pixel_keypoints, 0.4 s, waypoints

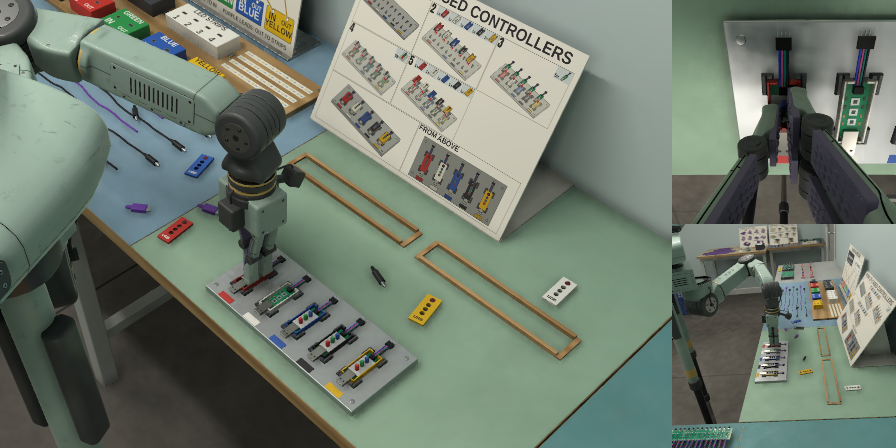R -116 59 1335, -4 75 66, 68 51 -53, 5. Base. Camera 1006, 0 -72 -69

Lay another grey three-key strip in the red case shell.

R410469497408553502424571498 B500500500
